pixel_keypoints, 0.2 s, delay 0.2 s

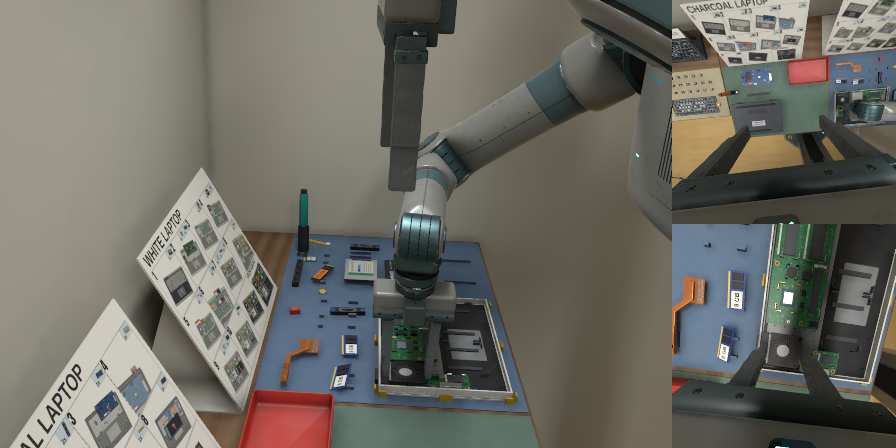R 120 244 1253, -3 87 50, 100 5 -4, 59. L 61 -70 745, -3 92 39, 0 -39 92, 128. Base. Camera 736, 3 -92 -39

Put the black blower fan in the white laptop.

R575630500542712501598717500 L567215500 B500500500
